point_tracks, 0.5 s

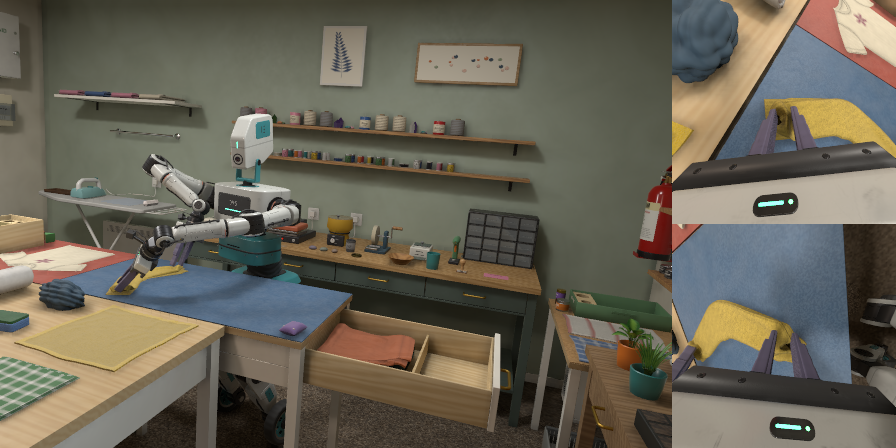R -660 166 1966, -34 92 -18, 54 35 77, 26. L -746 211 1648, -69 66 31, -14 -54 83, 26. Base. Camera 724, 8 -98 -17
0: (187.1, 236.2, 1.988)
1: (171.1, 261.5, 1.949)
2: (179.9, 264.7, 1.984)
10: (139.2, 262.0, 1.611)
11: (121.3, 279.6, 1.667)
12: (118.2, 288.2, 1.629)
base: (0.000, 0.000, 0.000)

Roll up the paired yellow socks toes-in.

0: (188.7, 227.0, 1.983)
1: (175.2, 253.6, 1.955)
2: (184.3, 255.7, 1.991)
10: (137.6, 253.7, 1.593)
11: (119.6, 273.5, 1.645)
12: (116.4, 281.3, 1.606)
